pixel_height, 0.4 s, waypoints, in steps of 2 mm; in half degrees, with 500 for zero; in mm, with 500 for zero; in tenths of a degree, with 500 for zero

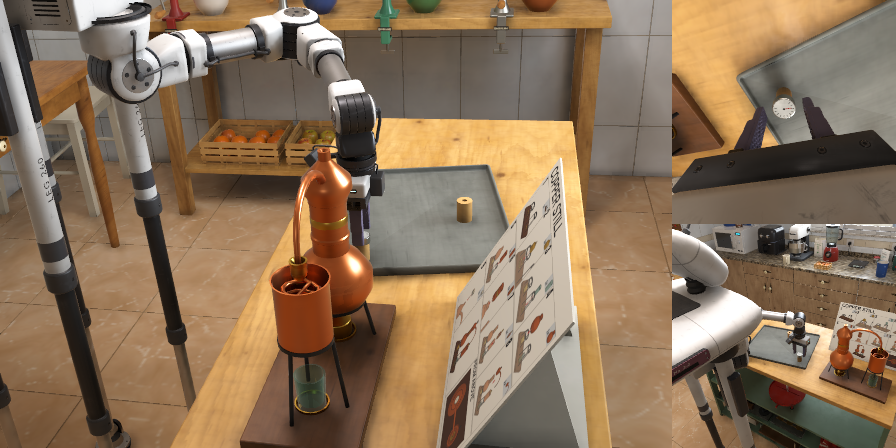R 0 707 1277, 1 100 0, 21 0 98, 51. Base. Camera 1592, -3 48 88, 100 6 0

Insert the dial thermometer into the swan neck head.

R360235437500500500470 B500500500
